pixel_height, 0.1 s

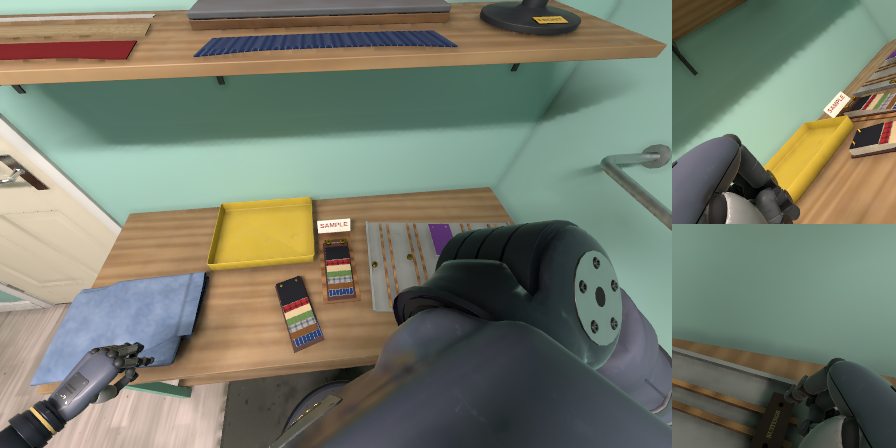R 578 739 381, -1 83 56, 100 0 2, 59, tips 15 -5 124, 15 95 127, 6 43 74, -10 40 66, -21 39 59. L -400 604 104, 22 87 44, -40 50 -77, 0, tips 21 -44 80, 18 -48 125, 6 -44 75, -10 -40 66, -22 -38 60. Base. Head -42 52. Camera 795, 0 79 62, 100 0 0

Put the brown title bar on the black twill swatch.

R523271054500502500501t500500500i500504498m500500499r500500500l500501500 L146360190t500500500i500500500m500500500r500501501l500500500 B500500500
